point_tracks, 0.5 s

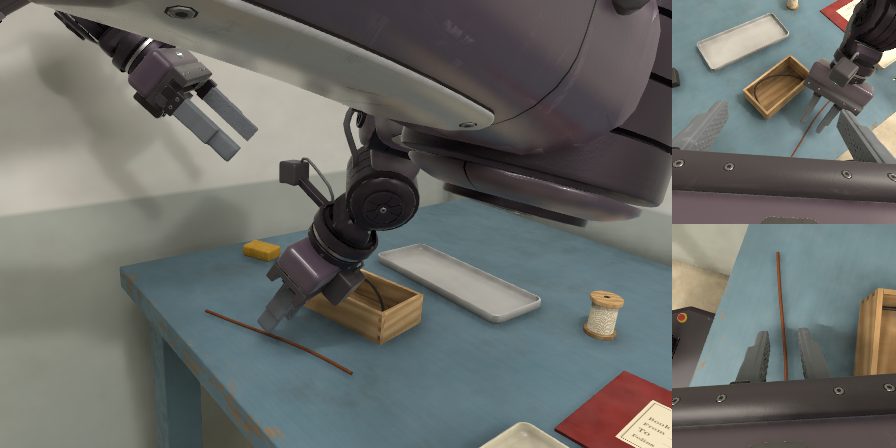R -64 102 646, -52 67 54, 52 -25 81, 28. L -115 -101 654, 71 67 21, -3 32 -95, 110. Camera 345, 5 -94 -33
0: (332.8, 244.9, 0.582)
1: (265.8, 320.7, 0.627)
2: (291.3, 304.5, 0.666)
10: (155.3, 60.9, 0.629)
11: (224.1, 147.3, 0.593)
12: (245.7, 127.2, 0.716)

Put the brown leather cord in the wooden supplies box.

0: (330.4, 262.6, 0.589)
1: (264.5, 336.2, 0.634)
2: (289.9, 319.2, 0.674)
10: (155.4, 60.6, 0.628)
11: (224.4, 147.2, 0.592)
12: (246.0, 126.9, 0.715)
